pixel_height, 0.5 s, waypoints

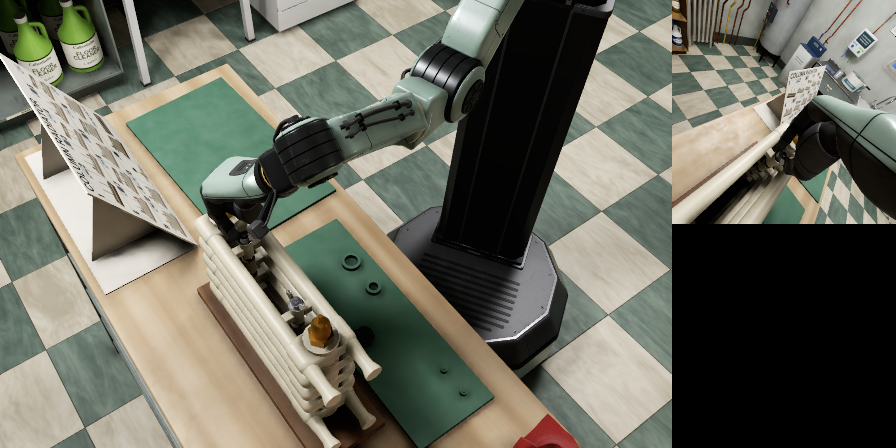R -146 863 647, 0 100 -1, -84 0 55, 1, tips -1 39 146, 24 66 149, 8 53 82, -13 50 73. Base. Camera 1126, 0 79 61, 100 0 0

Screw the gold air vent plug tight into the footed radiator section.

R237232262501521500499t521506502i498501500m500500497r499501498 B500500500
